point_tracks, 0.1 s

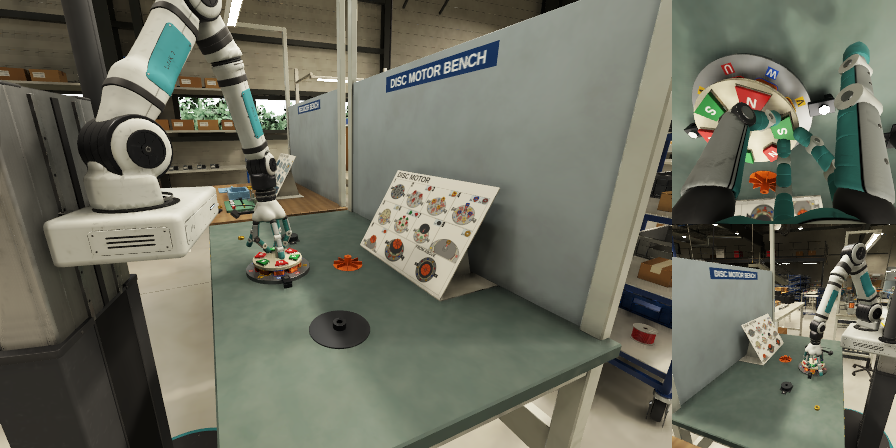R -196 72 943, 9 96 25, 72 -23 65, 25, tips 0 -20 146, 97 -32 142, 12 16 146, -13 17 146, -90 -29 145. Base. Camera 389, -1 -96 -28
0: (266.9, 208.5, 0.913)
1: (266.2, 248.0, 0.929)
2: (278.5, 243.9, 0.958)
3: (0.000, -0.020, 0.146)
4: (0.097, -0.032, 0.142)
5: (0.012, 0.016, 0.146)
6: (-0.013, 0.017, 0.146)
7: (-0.090, -0.029, 0.145)
base: (0.000, 0.000, 0.000)

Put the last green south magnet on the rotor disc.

0: (267.0, 208.1, 0.913)
1: (266.1, 247.7, 0.928)
2: (278.7, 243.5, 0.958)
3: (0.000, -0.021, 0.145)
4: (0.098, -0.032, 0.142)
5: (0.012, 0.017, 0.146)
6: (-0.013, 0.018, 0.146)
